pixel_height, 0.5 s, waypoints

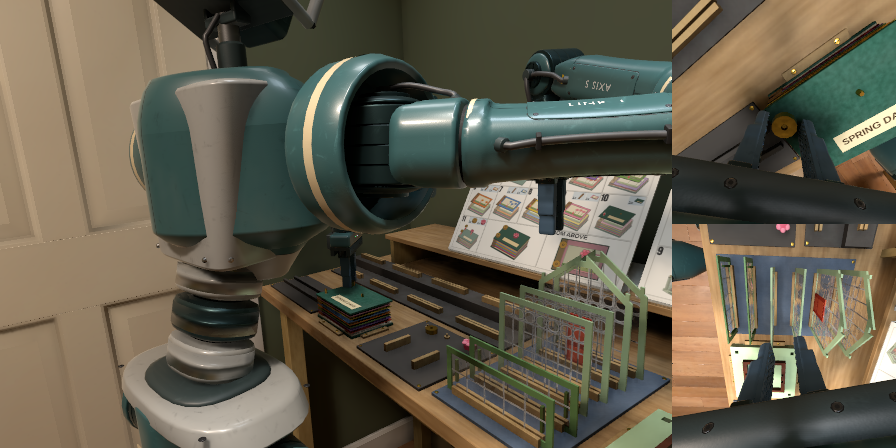R 302 149 615, 0 100 0, 70 0 71, 22. L 7 340 989, 0 100 0, -31 0 -95, 32. Base. Camera 409, -2 20 98, 100 7 0

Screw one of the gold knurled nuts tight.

R551223259 L349278069500376500500 B500500500
